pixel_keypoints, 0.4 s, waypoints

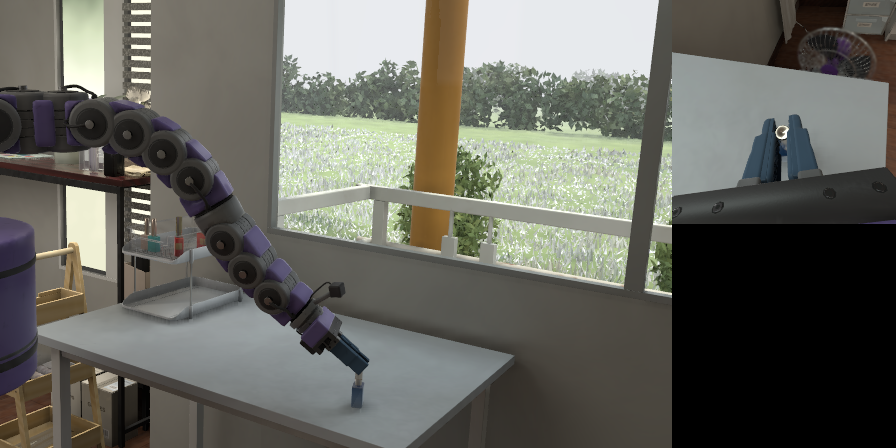R 46 269 1457, 74 67 3, -13 18 -98, 13. Base. Camera 617, 5 -98 -18

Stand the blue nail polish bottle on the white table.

R478649499524708494524713503 B500500500
